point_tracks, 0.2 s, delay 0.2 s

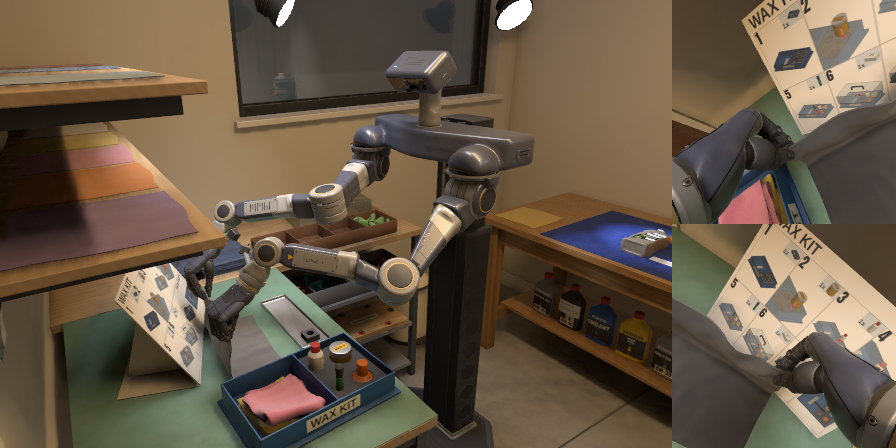R -373 198 1339, 11 96 24, -84 22 -49, 0, tips 16 39 126, 24 52 126, 9 52 128, -10 43 56, -22 41 51. L -264 267 1139, -1 91 42, 88 -19 44, 0, tips 16 -41 125, 24 -53 126, 7 -47 126, -10 -43 56, -22 -41 51. Base. Camera 1576, -3 -94 -35
0: (195.8, 252.6, 1.310)
1: (206.9, 291.7, 1.344)
2: (200.0, 293.8, 1.334)
3: (0.016, 0.039, 0.126)
4: (0.024, 0.052, 0.126)
5: (0.009, 0.052, 0.128)
6: (-0.010, 0.043, 0.056)
7: (-0.022, 0.041, 0.051)
10: (221.3, 291.7, 1.089)
11: (229.7, 332.6, 1.144)
12: (221.6, 335.0, 1.135)
13: (0.016, -0.041, 0.125)
14: (0.024, -0.053, 0.126)
15: (0.007, -0.047, 0.126)
16: (-0.010, -0.043, 0.056)
17: (-0.022, -0.041, 0.051)
base: (0.000, 0.000, 0.000)

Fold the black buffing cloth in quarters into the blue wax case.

0: (195.9, 252.5, 1.310)
1: (206.9, 291.7, 1.344)
2: (200.0, 293.8, 1.334)
3: (0.017, 0.059, 0.119)
4: (0.022, 0.043, 0.122)
5: (0.005, 0.039, 0.121)
6: (-0.010, 0.043, 0.055)
7: (-0.021, 0.041, 0.051)
13: (0.017, -0.059, 0.119)
14: (0.021, -0.043, 0.123)
15: (0.005, -0.039, 0.121)
